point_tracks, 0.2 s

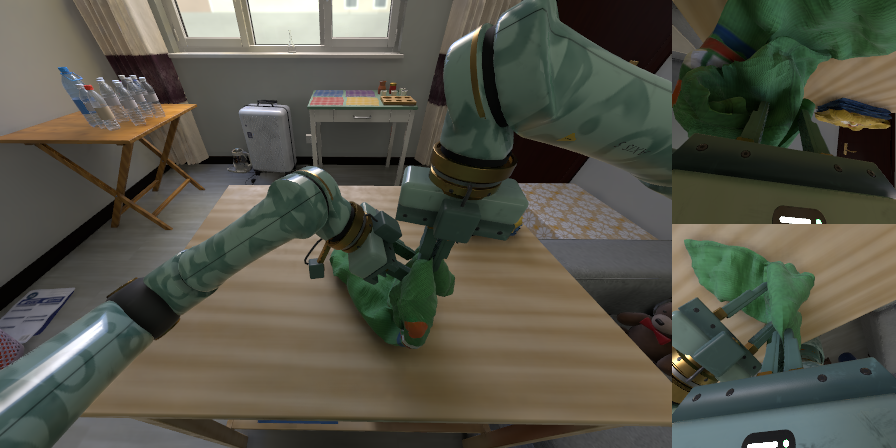R 126 48 304, 0 76 65, 95 20 -23, 4. L 124 68 369, 78 46 42, -1 -66 75, 42. Base. Head 0 41. Camera 421, 0 -75 -66
0: (460.2, 180.4, 0.225)
1: (418.9, 256.2, 0.307)
2: (437.4, 260.3, 0.301)
10: (356.1, 232.2, 0.319)
11: (405.6, 250.2, 0.393)
12: (415.5, 280.5, 0.346)
base: (0.000, 0.000, 0.000)
head: (-0.001, 0.721)

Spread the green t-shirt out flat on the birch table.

0: (460.1, 180.3, 0.225)
1: (420.4, 256.5, 0.306)
2: (435.8, 259.9, 0.302)
10: (356.1, 232.5, 0.319)
11: (406.2, 252.2, 0.390)
12: (414.7, 278.5, 0.349)
